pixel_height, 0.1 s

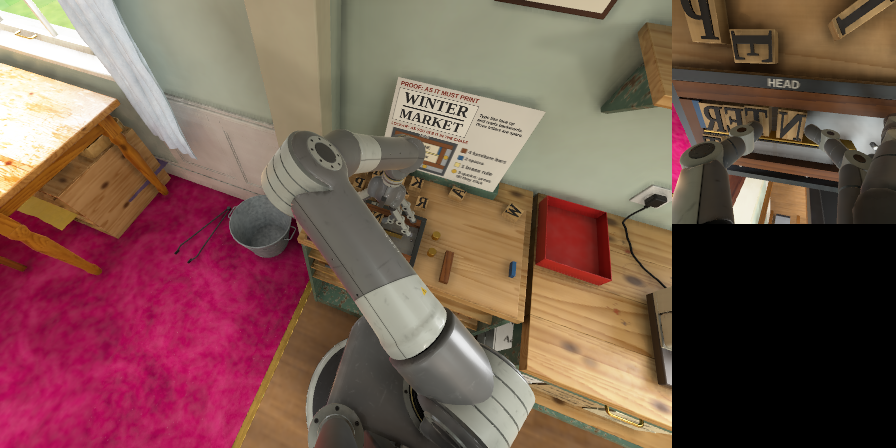R 130 821 506, -15 99 -5, 92 13 -37, 56, tips 0 -41 176, 30 125 157, 0 39 179, -30 123 159. Base. Camera 879, 0 87 50, 100 0 0

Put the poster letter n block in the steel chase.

R371213057500500500501t500499500i500501500m500500500r500502499 B500500500
